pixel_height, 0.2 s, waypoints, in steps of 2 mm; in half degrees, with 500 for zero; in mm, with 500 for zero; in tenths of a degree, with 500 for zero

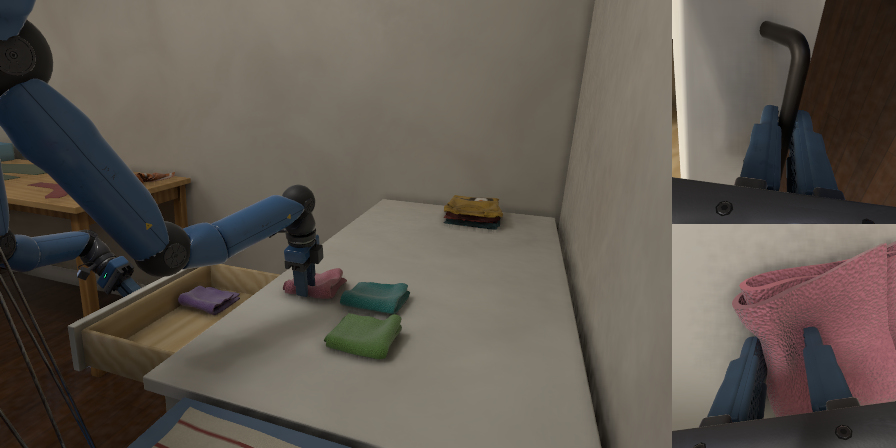R -62 465 1059, 7 98 18, 36 -20 91, 32. L -524 574 1190, 73 62 -28, -58 79 22, 12. Base. Camera 1287, 1 28 96, 100 -2 0

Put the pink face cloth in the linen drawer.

R306284411501500500485 L137300355501500501488 B500500500
